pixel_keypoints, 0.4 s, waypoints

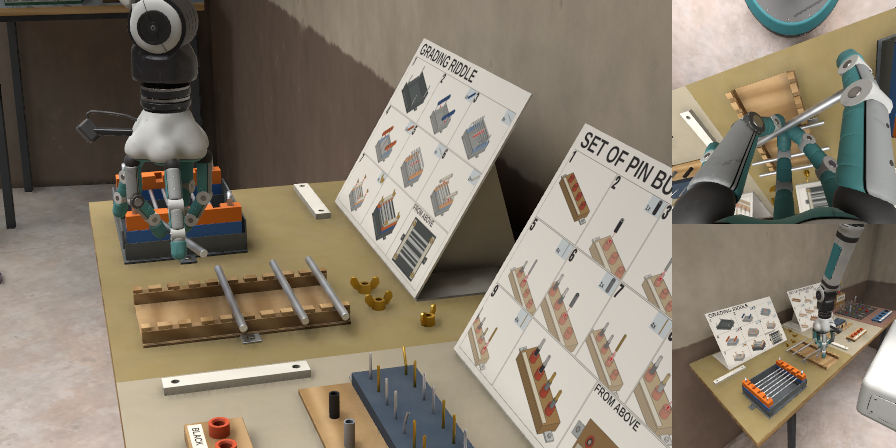R -208 1 1400, -2 95 32, 84 -16 51, 7, tips 0 -12 147, 90 -29 145, 6 9 147, -7 10 146, -93 -30 144. Base. Camera 578, -1 -94 -33

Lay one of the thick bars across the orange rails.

R301342544297480535305476537t500508495i499500500m495493495r503495497l500500499
